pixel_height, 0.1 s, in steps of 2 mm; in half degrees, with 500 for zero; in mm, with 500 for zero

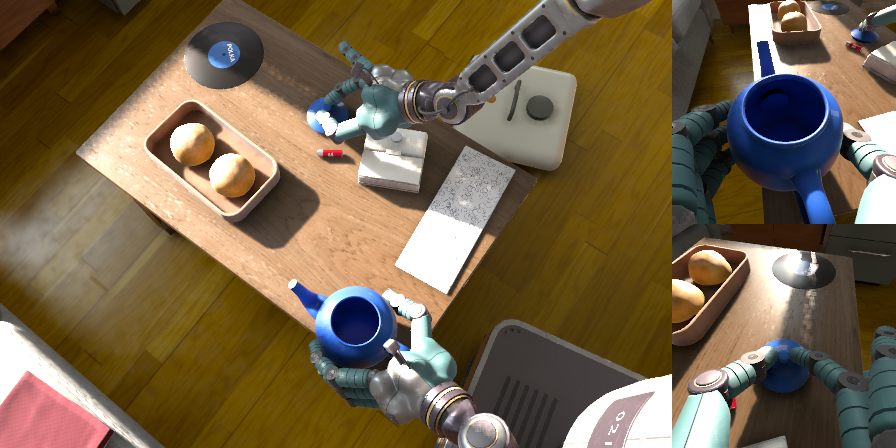R -74 1194 731, -73 60 34, 41 -2 91, 17, tips 0 -25 232, 37 141 225, 0 21 234, -37 141 225. L -15 1177 221, -56 56 61, 74 0 68, 147, tips 0 90 231, 37 -80 234, 0 -85 234, -37 -74 235. Camera 1727, -5 93 35, 100 5 0

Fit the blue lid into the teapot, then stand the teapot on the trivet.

R329106267500500500485t500505499i500502498m500491497r500502498 L358331275500500500485t500473500i500516500m500515501r500515499
